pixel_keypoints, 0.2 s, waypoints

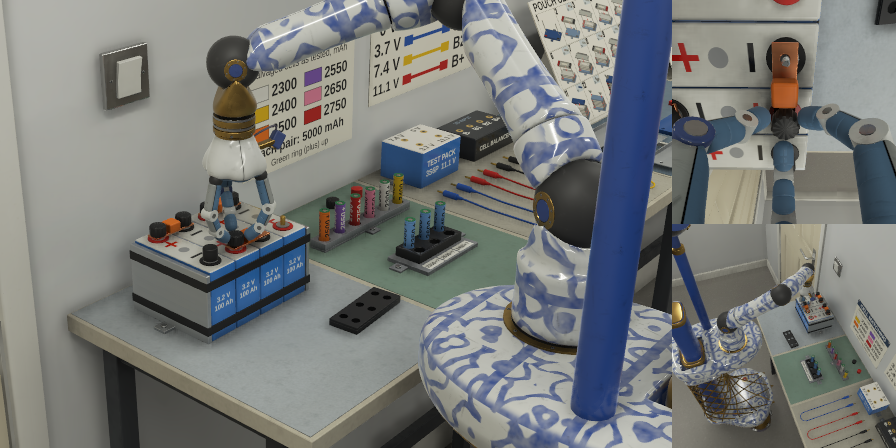R -147 7 1637, -3 90 43, 36 41 -84, 27, tips 0 -21 146, 18 11 146, -19 10 146. Base. Camera 853, 2 -90 -43

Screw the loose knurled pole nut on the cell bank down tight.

R399381496397487494403503500t500507501i493495500m506497501 B500500500
